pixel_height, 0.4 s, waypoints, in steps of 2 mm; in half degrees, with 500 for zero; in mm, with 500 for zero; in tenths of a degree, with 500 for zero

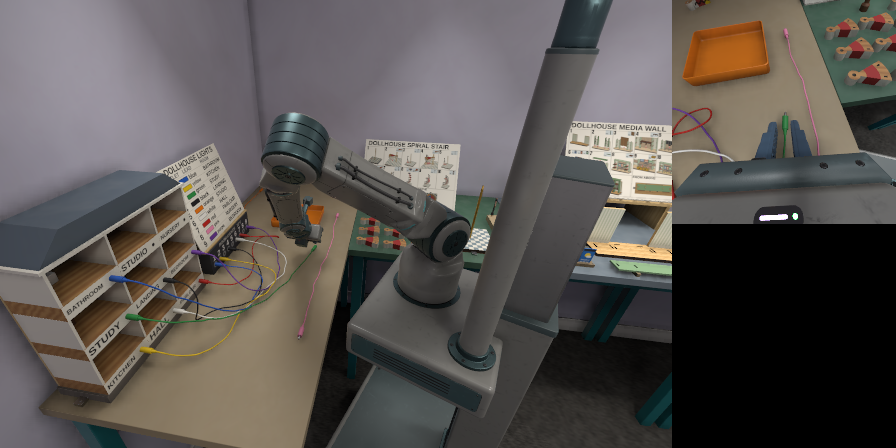R -76 566 903, 17 72 68, 97 0 -24, 19. Base. Camera 1426, 1 49 87, 100 -2 0

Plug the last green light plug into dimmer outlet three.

R312243414 B500500500
